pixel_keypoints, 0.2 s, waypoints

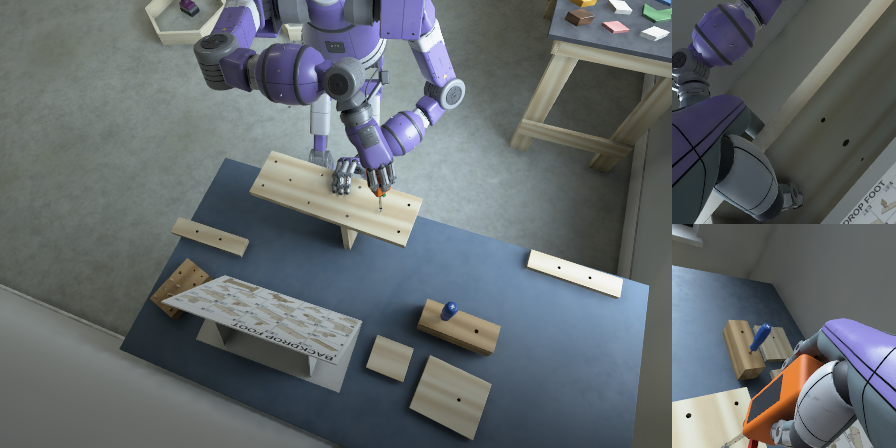R 97 -114 955, 13 43 89, 39 81 -45, 35, tips 8 27 123, 21 75 125, 5 78 125, -14 71 122. L 9 -86 1162, -28 88 -39, 32 47 82, 12, tips 16 -32 125, 21 -61 126, 4 -57 125, -12 -53 120. Base. Camera 1194, -8 -41 -91

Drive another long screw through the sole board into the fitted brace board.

R540377511538414507546435514t511548474i499469490m500479494r503493498 L513395500502452496500447505t500448465i498532483m501511495r501505498
